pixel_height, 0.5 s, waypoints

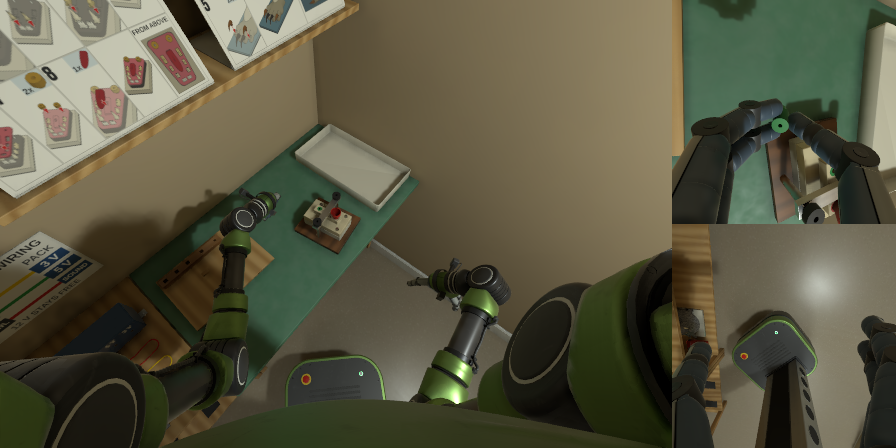R 304 863 255, 3 100 6, 89 0 -46, 126, tips 0 -75 146, 12 74 147, -12 74 147. L -223 806 542, -3 85 52, 62 -39 68, 4, tips 0 11 145, 12 -10 147, -12 -9 147. Base. Camera 970, 0 86 51, 100 0 0

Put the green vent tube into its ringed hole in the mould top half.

R432293107500500500500 L310198163445515501496t500496499i500504499m500502499 B500500500
